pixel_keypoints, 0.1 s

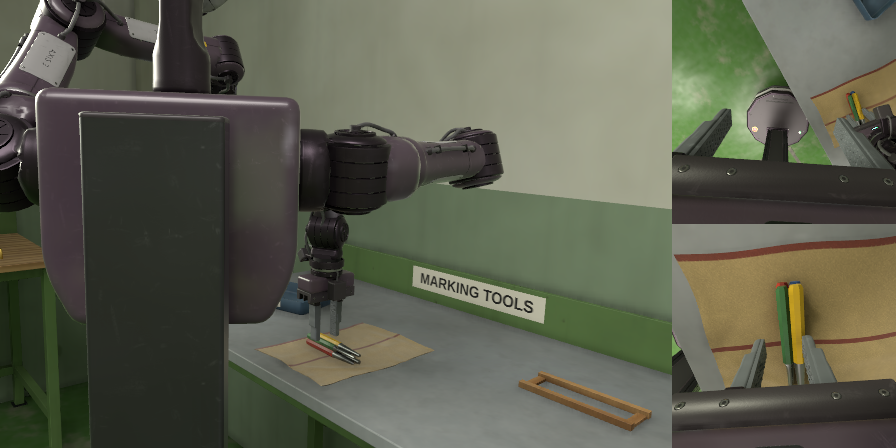R -22 218 1176, -3 99 16, 78 -8 62, 38. L -254 -72 1205, -3 99 15, 99 1 13, 110. Base. Camera 1326, 3 -99 -15

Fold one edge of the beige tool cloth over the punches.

R480575473468667474488659471 L378360499409448499346446499 B500500500
